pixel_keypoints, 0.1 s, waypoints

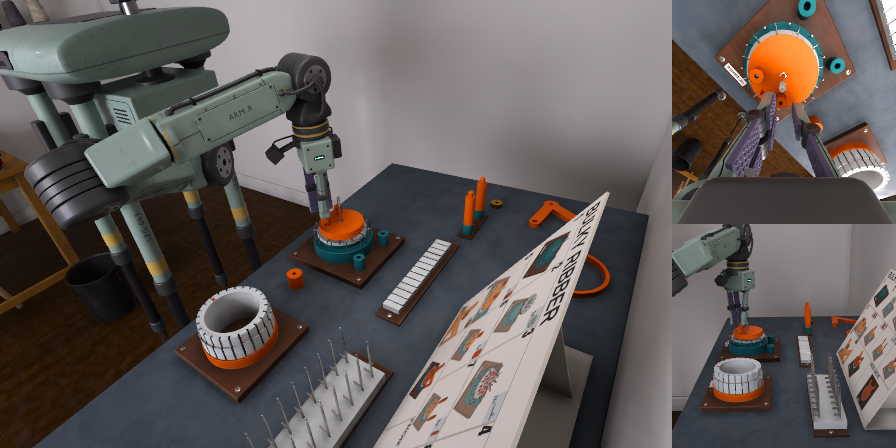R -27 -35 769, 11 82 56, 27 52 -81, 20. Base. Camera 516, -11 -82 -55

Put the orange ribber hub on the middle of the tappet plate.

R462393457468470471477491451 B501500501
